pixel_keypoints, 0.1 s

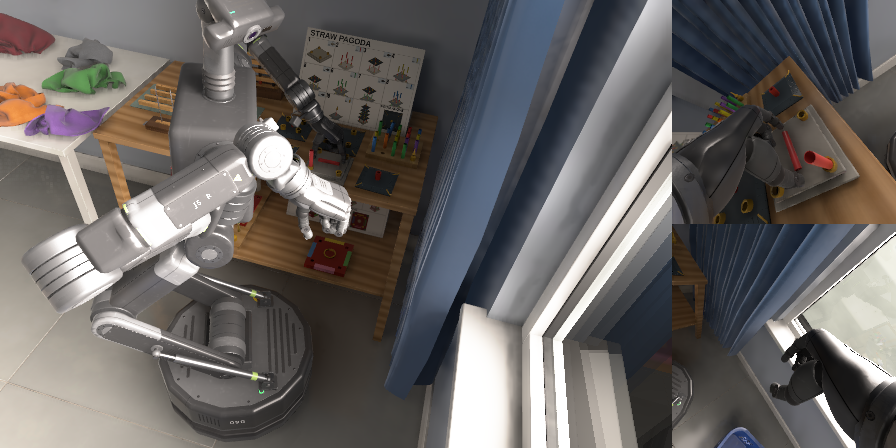R -23 12 883, -8 71 70, 97 -9 20, 23, tips 15 20 125, 15 73 125, 7 44 74, -10 40 66, -22 39 59. L -21 -211 1578, -6 71 70, -96 -22 14, 56, tips 16 2 124, 15 -93 126, 6 -44 74, -10 -41 62, -22 -40 57. Base. Camera 1757, 8 -71 -70

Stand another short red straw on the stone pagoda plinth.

R491431500t500500500i500500500m500500500r500500500l500500500 L494344490483390490503396491t500499500i500500500m500500500r500500502l500500501 B500500500
